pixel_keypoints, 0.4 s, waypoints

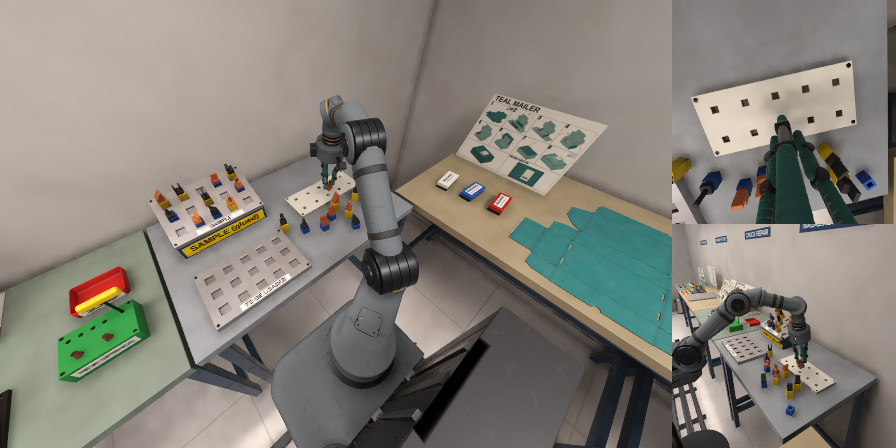R -35 -168 913, -10 56 82, 34 -76 56, 28. Base. Camera 653, 0 -66 -75

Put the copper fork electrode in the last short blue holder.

R513378429506423438509414433
